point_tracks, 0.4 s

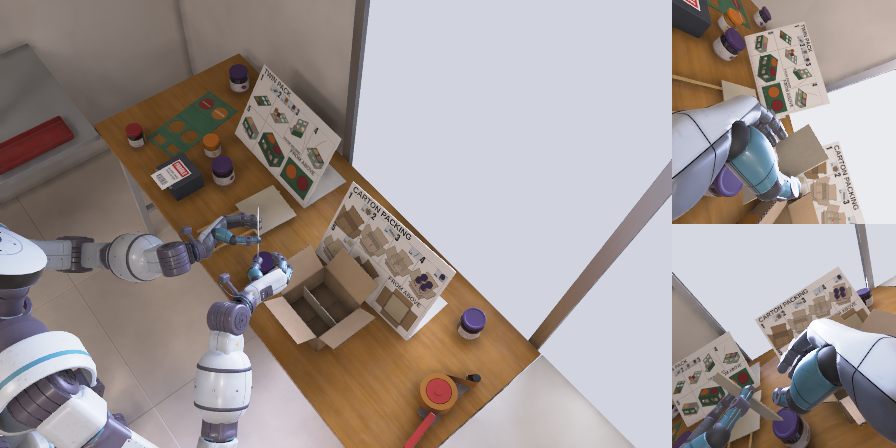R -195 105 1807, -16 -47 87, 99 -11 12, 26, tips 21 35 154, 30 81 154, 6 82 154. L -240 21 1875, 99 3 11, 8 56 -83, 66, tips 22 -14 153, 30 -101 154, 6 -100 154. Base. Camera 1828, 5 -54 -84
0: (269.3, 283.0, 1.703)
1: (258.4, 260.9, 1.804)
2: (274.6, 258.9, 1.810)
3: (0.021, 0.035, 0.154)
4: (0.030, 0.081, 0.154)
5: (0.006, 0.082, 0.154)
10: (212.8, 229.1, 1.861)
11: (253.6, 238.5, 1.840)
12: (254.3, 222.0, 1.911)
13: (0.022, -0.014, 0.153)
14: (0.030, -0.101, 0.154)
15: (0.006, -0.100, 0.154)
base: (0.000, 0.000, 0.000)

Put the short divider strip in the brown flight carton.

0: (269.3, 283.0, 1.702)
1: (258.4, 260.9, 1.804)
2: (274.5, 258.9, 1.809)
10: (218.6, 234.8, 1.836)
11: (260.7, 236.6, 1.820)
12: (259.4, 225.1, 1.883)
13: (0.021, -0.019, 0.152)
14: (0.030, -0.098, 0.154)
15: (0.006, -0.099, 0.154)
